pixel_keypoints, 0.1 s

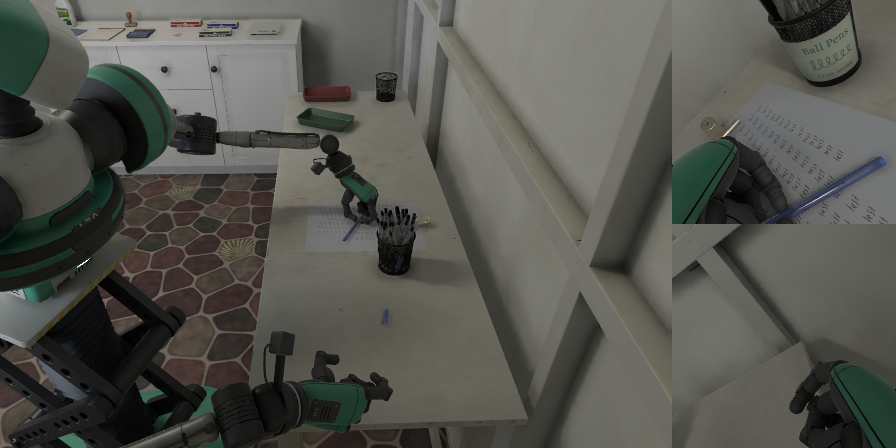R 30 218 764, 25 -20 95, 92 36 -17, 32, tips 16 15 108, 16 80 109, 6 44 74, -9 40 66, -21 39 59. L 60 -2 1317, -6 87 49, -90 -25 35, 0, tips 17 -35 106, 18 -57 108, 7 -44 67, -10 -41 61, -22 -40 53. Camera 1522, -1 -81 -59

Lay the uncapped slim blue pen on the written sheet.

R499773500502698500535720499t500500500i500500500m500500500r500500500l500500500 L525428493517488494527492492t500504501i499495500m500500507r500501504l501501502
